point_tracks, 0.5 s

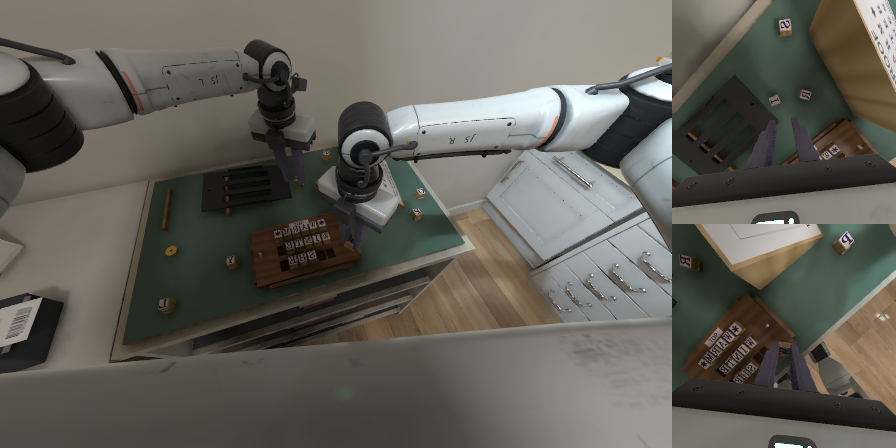R 34 36 491, 0 56 83, 80 49 -33, 20. L -110 -124 589, 1 52 85, 96 25 -16, 29. Base. Head -5 56. Camera 507, 0 -56 -83
0: (354.4, 205.3, 0.392)
1: (343.1, 234.8, 0.498)
2: (358.3, 244.3, 0.484)
10: (283.9, 137.3, 0.487)
11: (302.0, 178.0, 0.585)
12: (284.7, 174.1, 0.593)
base: (0.000, 0.000, 0.000)
head: (-0.079, 0.980)

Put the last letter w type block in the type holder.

0: (329.6, 208.1, 0.392)
1: (328.1, 235.0, 0.501)
2: (333.2, 247.8, 0.483)
10: (288.3, 136.5, 0.530)
11: (304.8, 172.2, 0.633)
12: (287.6, 171.4, 0.635)
